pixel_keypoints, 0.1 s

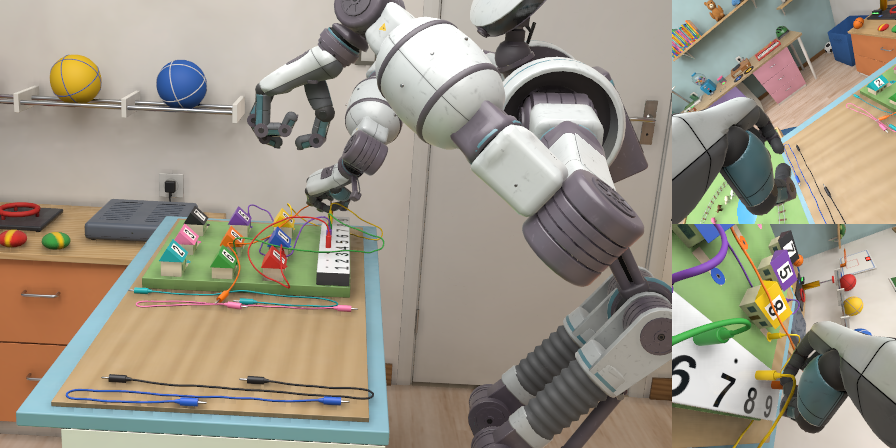R -11 -35 2228, 17 57 80, -94 -14 30, 0, tips 19 50 132, 28 62 133, 9 56 79. L -74 -116 1377, -5 96 29, 99 8 -9, 8, tips 24 -39 133, 26 -79 135, 9 -54 93. Base. Camera 688, 5 -96 -28

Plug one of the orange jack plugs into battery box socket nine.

R487439503499482503492480503t507514494i502489494m500500500 L454273501462389501441386501t500500500i500500500m500500499 B500500500
